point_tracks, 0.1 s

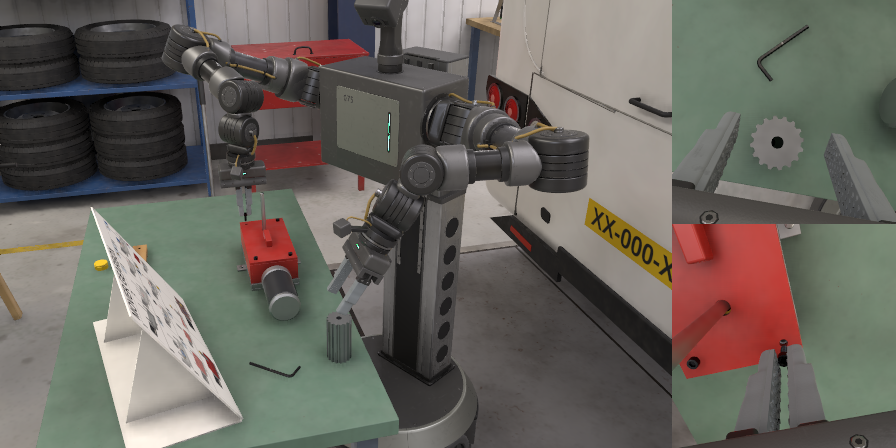R -228 -35 1598, 1 90 44, -97 11 -21, 8. L 6 137 1197, -51 82 27, -24 -43 87, 65. Base. Camera 1633, -1 -90 -45
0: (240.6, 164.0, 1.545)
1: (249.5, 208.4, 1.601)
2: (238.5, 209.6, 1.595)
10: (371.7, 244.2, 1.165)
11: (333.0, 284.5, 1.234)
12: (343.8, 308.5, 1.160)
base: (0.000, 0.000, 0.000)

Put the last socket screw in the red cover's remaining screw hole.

0: (240.8, 166.9, 1.549)
1: (248.2, 211.3, 1.604)
2: (240.3, 212.1, 1.600)
10: (371.6, 244.4, 1.165)
11: (332.9, 284.6, 1.234)
12: (343.7, 308.6, 1.160)
